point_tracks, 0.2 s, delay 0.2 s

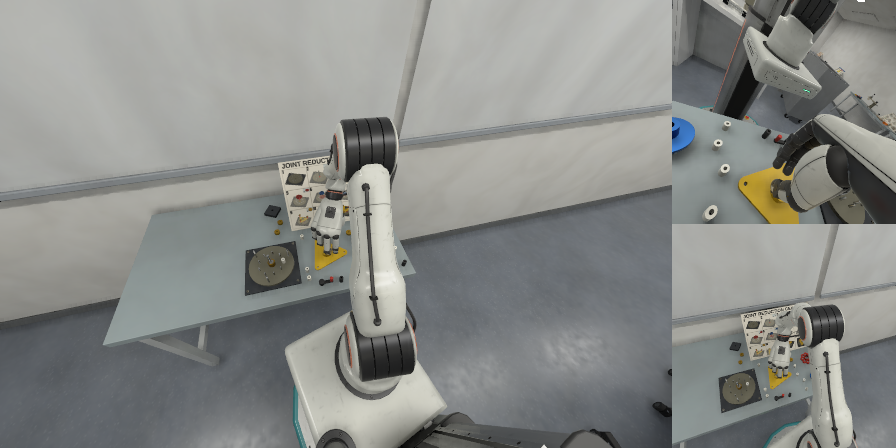R -9 86 886, -2 69 73, -23 70 -67, 15, tips 21 48 177, 34 85 178, 9 85 178, -14 57 94, -30 56 84. Camera 804, 0 -64 -77
0: (333.3, 224.0, 0.799)
1: (333.7, 241.3, 0.898)
2: (331.6, 248.2, 0.874)
3: (0.021, 0.048, 0.177)
4: (0.034, 0.085, 0.178)
5: (0.009, 0.085, 0.178)
6: (-0.014, 0.057, 0.094)
7: (-0.030, 0.056, 0.084)

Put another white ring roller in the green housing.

0: (355.2, 224.0, 0.807)
1: (353.7, 240.9, 0.906)
2: (351.6, 247.7, 0.883)
4: (0.034, 0.085, 0.179)
6: (-0.014, 0.057, 0.093)
7: (-0.029, 0.056, 0.084)
